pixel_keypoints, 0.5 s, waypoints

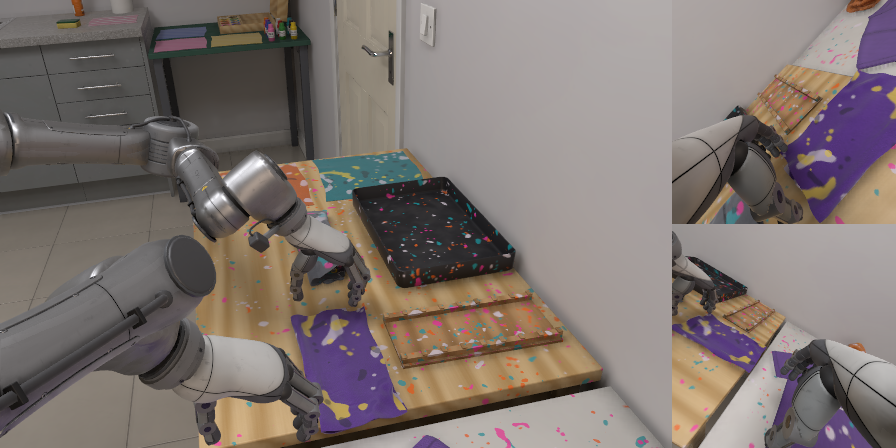R -87 212 634, 1 80 61, 97 -14 18, 77, tips 11 4 134, 25 98 136, 6 98 135, -11 98 132. L -17 118 964, -5 82 57, -100 -1 -8, 73, tips 11 -6 134, 25 -95 135, 7 -96 135, -11 -96 132. Base. Camera 1427, -4 -87 -49

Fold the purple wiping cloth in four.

R408680500372805499465777501t500500500i500499500m500500500r500500500 L493524456469604478518631431t500499500i500500500m500501500r500501500
